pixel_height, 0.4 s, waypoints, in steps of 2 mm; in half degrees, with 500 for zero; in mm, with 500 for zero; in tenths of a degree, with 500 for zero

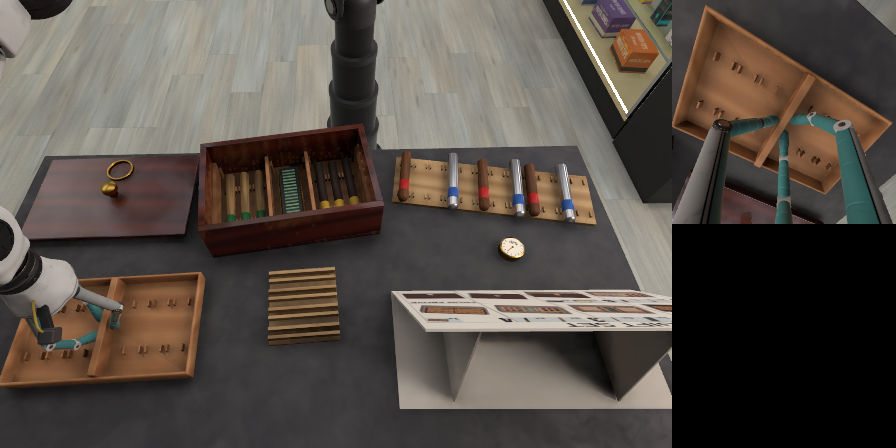R -400 651 213, 0 100 1, -100 0 -5, 19, tips 0 -16 200, 15 8 199, -13 8 200. Base. Camera 1541, -2 85 53, 100 2 0

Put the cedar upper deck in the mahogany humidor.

R101324445500500500491t500499500i494496500m508495499 B500500500
